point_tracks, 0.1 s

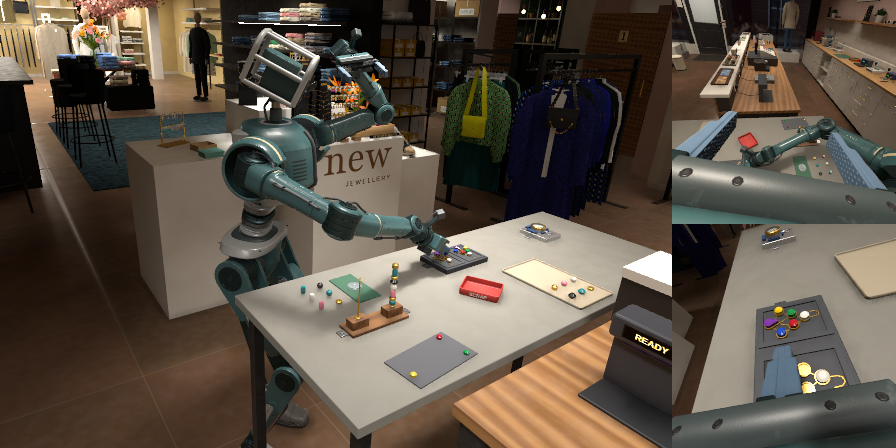R 356 82 1605, 67 35 66, 57 32 -75, 0. L 94 -452 1508, 37 60 -71, -93 23 -30, 110. Base. Camera 697, 3 -93 -37
0: (424.4, 235.9, 1.526)
1: (442.5, 247.1, 1.612)
2: (447.0, 249.3, 1.597)
10: (350.3, 60.1, 1.593)
11: (346.3, 77.6, 1.489)
12: (385.1, 71.8, 1.528)
base: (0.000, 0.000, 0.000)

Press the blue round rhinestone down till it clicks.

0: (423.7, 242.0, 1.532)
1: (440.9, 254.7, 1.618)
2: (445.4, 257.0, 1.602)
10: (351.6, 60.2, 1.592)
11: (347.6, 77.8, 1.488)
12: (386.4, 72.1, 1.527)
